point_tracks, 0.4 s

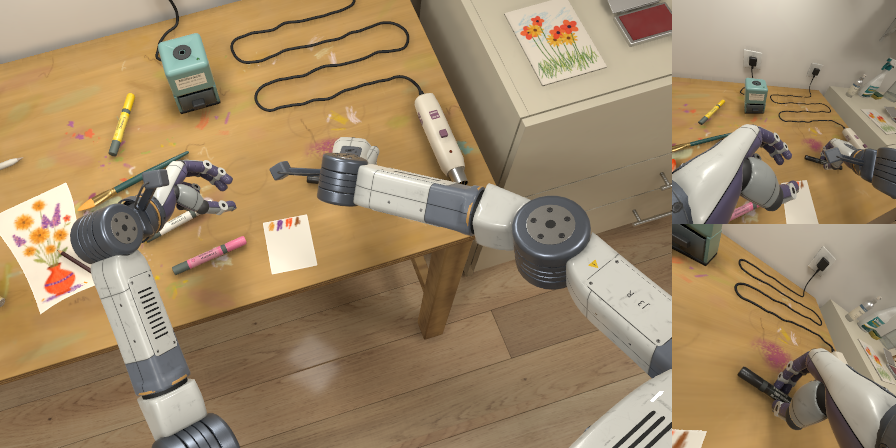R 19 -80 1328, 6 42 90, 14 -90 41, 12, tips 14 31 124, 24 58 125, 8 58 126, -10 43 56, -21 38 54. L -172 -47 1144, 77 15 62, 29 78 -56, 30, tips 15 -24 124, 24 -69 126, 6 -69 125, -10 -40 66, -22 -39 59. Camera 1943, -4 -43 -90
0: (342.7, 143.7, 1.220)
1: (344.6, 186.4, 1.322)
2: (346.9, 170.8, 1.335)
3: (0.014, 0.031, 0.124)
4: (0.024, 0.058, 0.125)
5: (0.008, 0.058, 0.126)
6: (-0.010, 0.043, 0.056)
7: (-0.021, 0.038, 0.054)
10: (151.6, 177.8, 1.070)
11: (226.8, 205.1, 1.130)
12: (220.2, 180.5, 1.158)
13: (0.015, -0.024, 0.124)
14: (0.024, -0.069, 0.126)
15: (0.006, -0.069, 0.125)
16: (-0.010, -0.040, 0.066)
17: (-0.022, -0.039, 0.059)

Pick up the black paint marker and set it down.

0: (342.7, 144.2, 1.221)
1: (343.9, 191.8, 1.319)
2: (347.6, 166.4, 1.340)
3: (0.015, 0.022, 0.124)
4: (0.024, 0.070, 0.125)
5: (0.007, 0.069, 0.125)
6: (-0.010, 0.041, 0.062)
7: (-0.021, 0.039, 0.057)
10: (151.5, 177.7, 1.070)
11: (226.7, 205.0, 1.130)
12: (220.1, 180.4, 1.158)
14: (0.024, -0.070, 0.125)
17: (-0.021, -0.039, 0.059)
